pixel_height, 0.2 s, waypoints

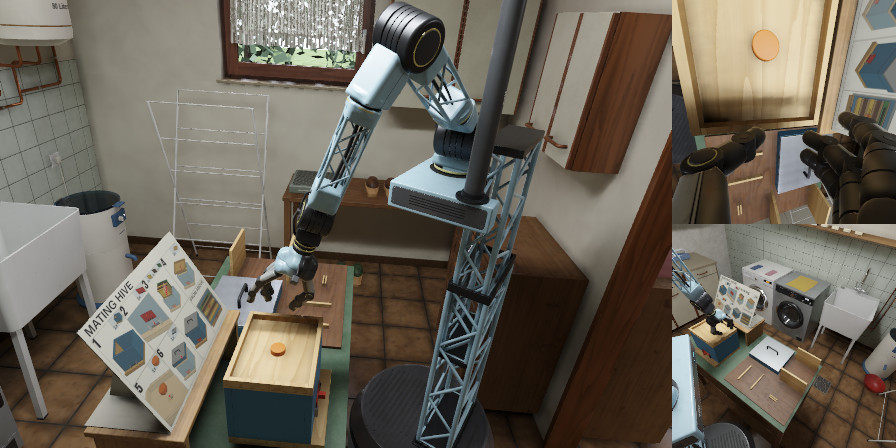R -113 727 968, -32 95 1, -95 -32 5, 49, tips 0 -37 176, 30 80 178, 0 36 178, -30 35 178. Camera 1012, 2 45 89, 100 -6 0

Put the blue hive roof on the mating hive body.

R280285289500501498499t500500500i500490500m500500500r500501500
